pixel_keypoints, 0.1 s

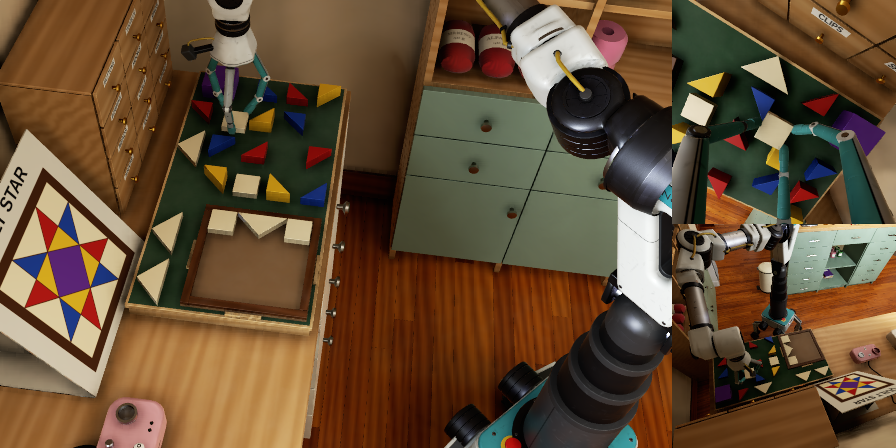R -191 -214 1530, -7 61 79, 11 -78 62, 43, tips 0 -44 199, 17 10 199, -17 10 199. Base. Camera 1165, 6 -61 -79

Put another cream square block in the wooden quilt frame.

R409307463408392468413364463t500505500i498496499m502496499 B500500500
